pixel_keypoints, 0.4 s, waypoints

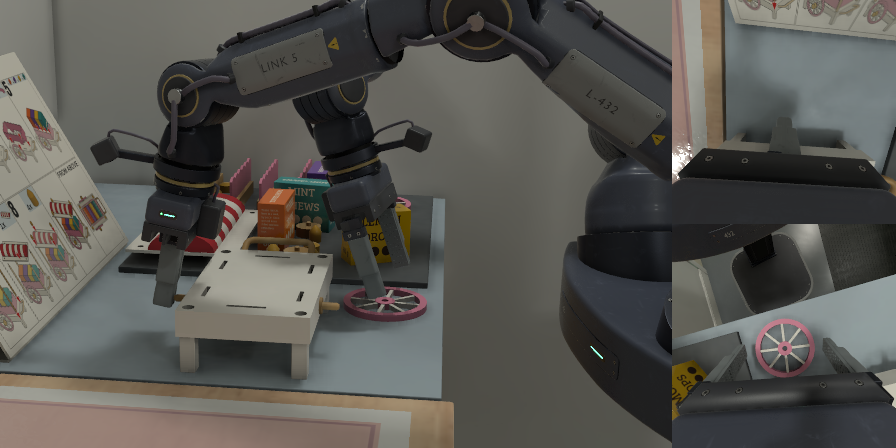R 61 56 1258, 31 94 17, -29 26 -92, 110. L -184 75 1142, -21 93 29, 10 -27 96, 0. Base. Camera 444, 2 -96 -28

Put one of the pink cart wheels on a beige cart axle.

R519463507562579506535631507 L348446500332598500327607500 B500500500
